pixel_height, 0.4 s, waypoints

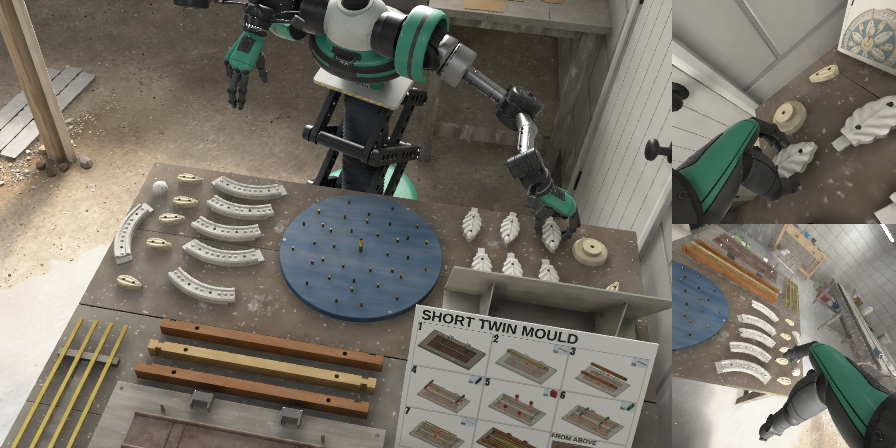R -192 1063 1420, 0 100 0, -48 0 -88, 96, tips 15 -12 123, 23 106 124, 6 106 125, -10 40 66, -21 39 60. L 538 1283 1167, 0 100 0, -99 0 15, 43, tips 15 -18 124, 24 -76 125, 6 -76 125, -10 -40 64, -21 -39 57. Base. Camera 1309, 1 73 68, 100 -1 0

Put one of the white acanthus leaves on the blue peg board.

R250090246t500500500i499500500m499500500r500500500l501499500 L527219065500542500485t501483496i499511498m500510497r500500495l500500497
